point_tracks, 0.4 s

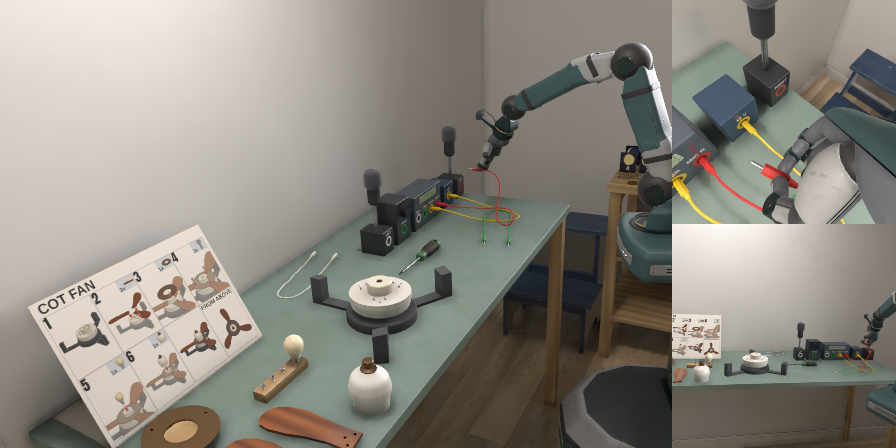R 461 -168 1947, -47 88 5, 27 9 96, 0, tips 18 35 106, 19 55 108, 6 45 62. Base. Camera 746, -10 -93 -37
0: (495.3, 138.2, 1.941)
1: (477.2, 170.5, 1.938)
2: (477.4, 171.6, 1.957)
3: (0.018, 0.035, 0.106)
4: (0.019, 0.055, 0.108)
5: (0.006, 0.045, 0.062)
base: (0.000, 0.000, 0.000)

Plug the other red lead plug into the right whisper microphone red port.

0: (498.5, 145.8, 2.034)
1: (478.3, 175.4, 2.038)
2: (480.0, 176.9, 2.056)
3: (0.020, 0.051, 0.096)
4: (0.022, 0.039, 0.097)
5: (0.006, 0.044, 0.063)
